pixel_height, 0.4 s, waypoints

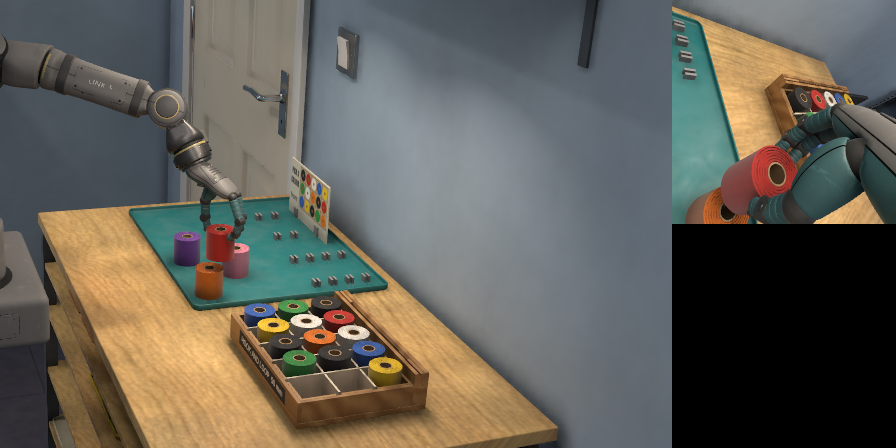R -147 676 1749, 0 100 0, 85 0 -53, 42, tips 12 12 104, 18 66 105, 3 66 105. Base. Camera 803, 2 35 94, 100 -7 0

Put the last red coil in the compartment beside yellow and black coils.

R267262129500498499485t501517498i499490499m500494499 B500500500
